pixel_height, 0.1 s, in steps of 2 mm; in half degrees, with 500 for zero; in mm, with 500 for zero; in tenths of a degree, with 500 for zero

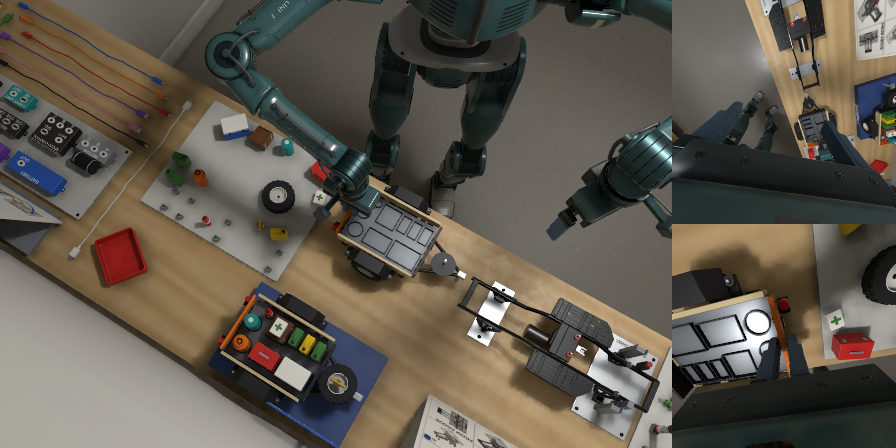R 29 1240 452, 2 100 -1, -86 2 52, 13. L 394 903 316, 0 100 0, -89 0 -46, 110. Base. Camera 2172, 0 95 32, 100 0 0

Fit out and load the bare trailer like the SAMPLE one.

R350206472
